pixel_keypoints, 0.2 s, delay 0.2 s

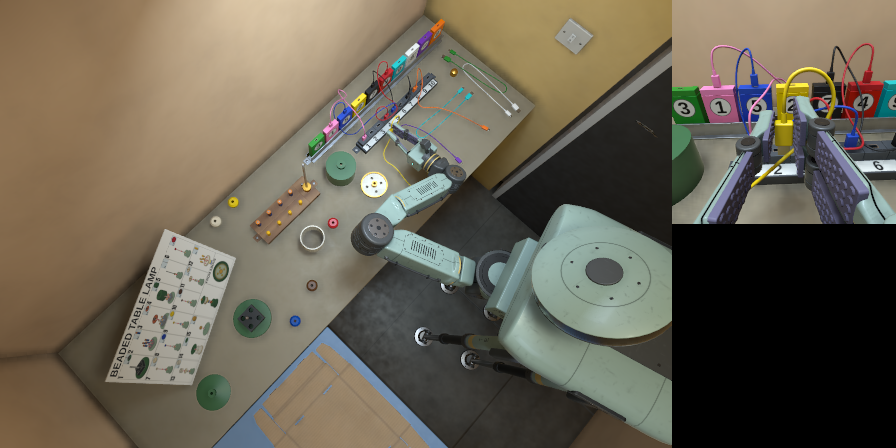R 191 -300 1407, -69 -66 30, 72 -67 19, 16. Base. Camera 1440, 1 -23 -97

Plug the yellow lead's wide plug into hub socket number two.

R570393536542363531546357529 B500500500
